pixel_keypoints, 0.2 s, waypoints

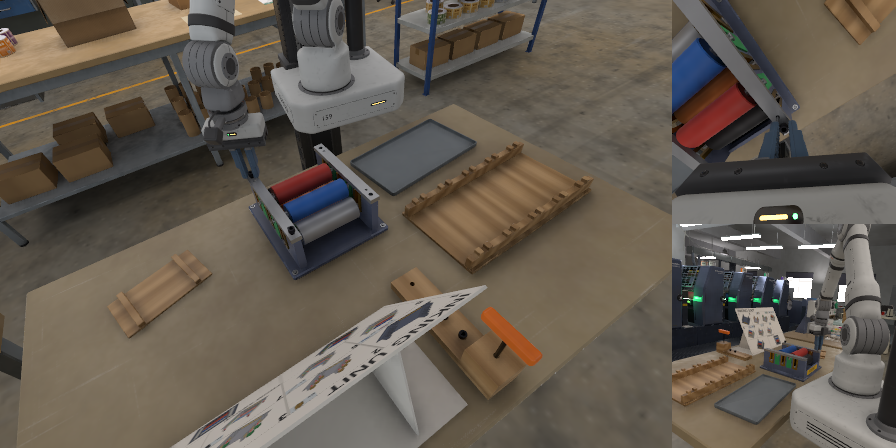R -184 -113 722, 10 67 73, -99 8 6, 13. Base. Camera 552, -9 -68 -73

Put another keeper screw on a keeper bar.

R395339489422414491403417491 B500500500
